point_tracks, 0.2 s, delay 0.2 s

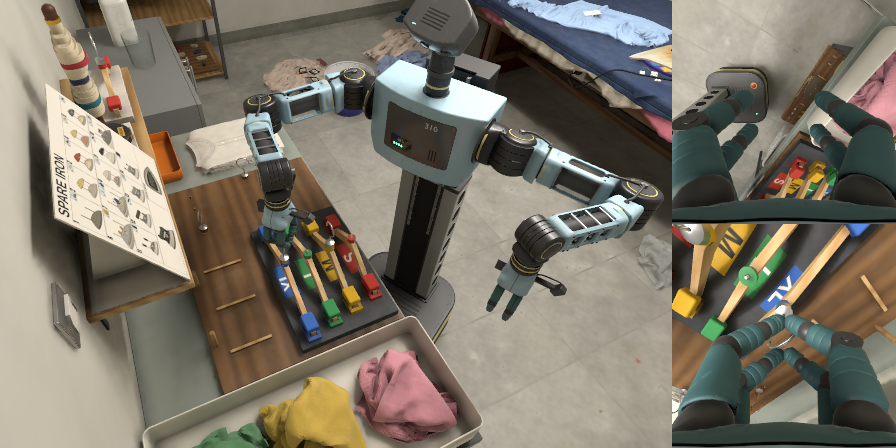R -137 40 1128, -2 66 75, -36 69 -62, 0, tips 19 -6 130, 19 8 130, -19 6 131, -19 -7 130. L 381 172 1009, -2 66 75, -59 60 -54, 54, tips 18 35 131, 19 -35 131, -19 -34 131, -19 35 131. Base. Camera 1091, 2 -66 -75
0: (277.3, 206.1, 1.039)
1: (282.6, 236.2, 1.135)
2: (279.1, 241.8, 1.122)
3: (0.019, -0.006, 0.130)
4: (0.019, 0.008, 0.130)
5: (-0.019, 0.006, 0.131)
6: (-0.019, -0.007, 0.130)
10: (520.9, 268.0, 0.919)
11: (497.1, 310.8, 0.989)
12: (509.6, 288.0, 1.029)
13: (0.018, 0.035, 0.131)
14: (0.019, -0.035, 0.131)
15: (-0.019, -0.034, 0.131)
16: (-0.019, 0.035, 0.131)
base: (0.000, 0.000, 0.000)

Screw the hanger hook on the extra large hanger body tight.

0: (277.6, 206.5, 1.040)
1: (285.2, 238.4, 1.132)
2: (277.4, 239.9, 1.128)
3: (0.019, -0.003, 0.130)
4: (0.019, 0.005, 0.129)
5: (-0.019, 0.003, 0.129)
6: (-0.019, -0.004, 0.129)
10: (521.0, 267.9, 0.919)
11: (497.2, 310.8, 0.989)
12: (509.7, 287.9, 1.029)
14: (0.019, -0.036, 0.131)
15: (-0.019, -0.035, 0.131)
16: (-0.019, 0.035, 0.130)
